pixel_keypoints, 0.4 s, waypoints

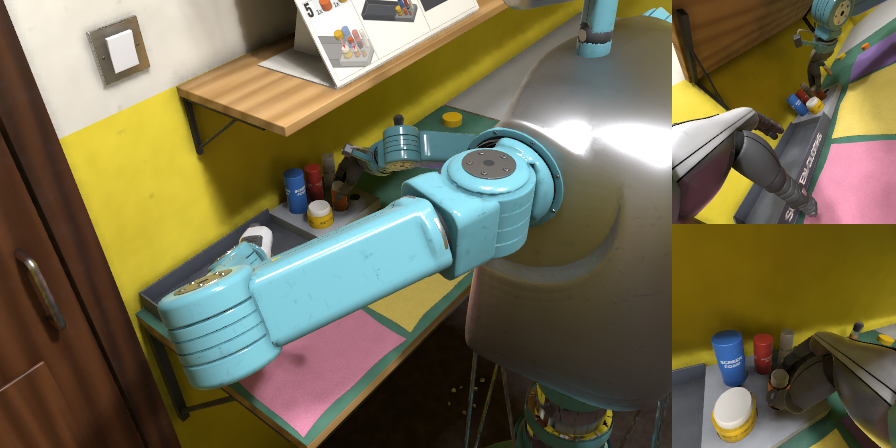R 6 -74 1331, -49 69 52, -3 -62 79, 25, tips 15 26 124, 21 65 126, 4 66 125. L -118 79 1079, 5 52 85, 12 84 -52, 96, tips 15 12 123, 21 -106 124, 4 -106 125. Base. Camera 813, -9 -80 -60

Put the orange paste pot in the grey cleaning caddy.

R532390505502459510503447501t501513497i499490497m500496498 B500500500
